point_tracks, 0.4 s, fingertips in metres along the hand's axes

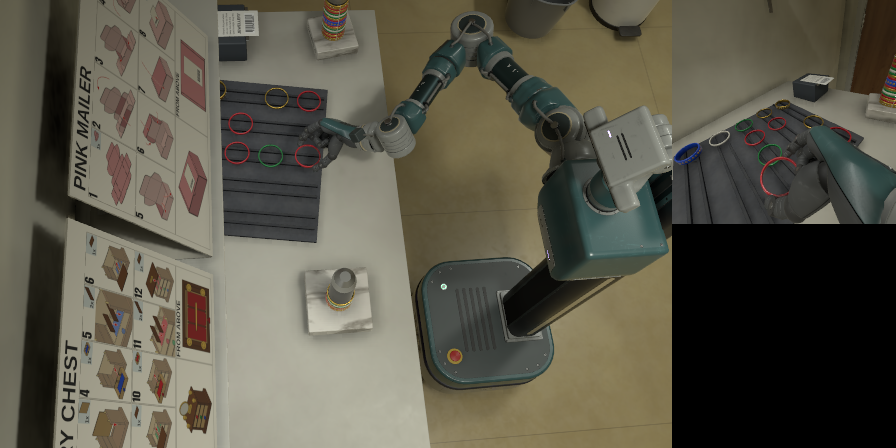R -61 -160 1596, -66 57 49, -50 -82 28, 36, tips 15 11 124, 15 81 126, 6 43 68, -9 41 61, -21 40 55. Base. Camera 1514, 8 -36 -93
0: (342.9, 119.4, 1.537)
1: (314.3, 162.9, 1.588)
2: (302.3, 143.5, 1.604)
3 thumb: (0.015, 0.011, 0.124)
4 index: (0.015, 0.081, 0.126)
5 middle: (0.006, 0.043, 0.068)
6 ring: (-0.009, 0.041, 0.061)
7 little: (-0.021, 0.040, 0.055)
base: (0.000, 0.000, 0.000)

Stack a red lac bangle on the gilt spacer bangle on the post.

0: (349.2, 132.7, 1.463)
1: (323.2, 180.6, 1.510)
2: (310.4, 167.4, 1.519)
3 thumb: (0.016, 0.017, 0.124)
4 index: (0.015, 0.076, 0.125)
6 ring: (-0.010, 0.041, 0.061)
